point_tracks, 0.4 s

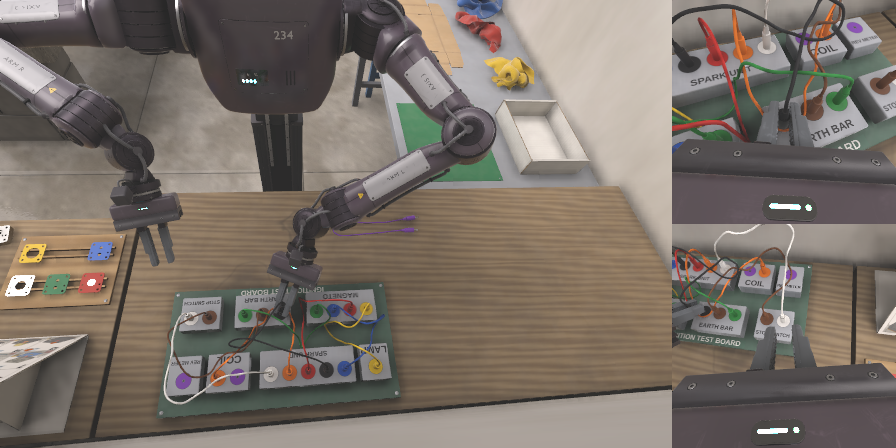R -345 67 687, 14 95 29, -95 21 -22, 18. L -123 193 788, -33 93 12, -93 -35 10, 12. Base. Camera 1722, 9 -49 -87
0: (143.2, 198.2, 0.652)
1: (171.4, 254.5, 0.691)
2: (151.1, 258.9, 0.683)
10: (297.9, 259.2, 0.774)
11: (274.6, 305.2, 0.790)
12: (287.3, 310.3, 0.787)
base: (0.000, 0.000, 0.000)

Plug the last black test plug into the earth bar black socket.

0: (143.1, 198.4, 0.652)
1: (171.3, 254.7, 0.691)
2: (151.0, 259.0, 0.683)
10: (294.9, 262.4, 0.767)
11: (273.7, 309.6, 0.783)
12: (282.0, 313.0, 0.781)
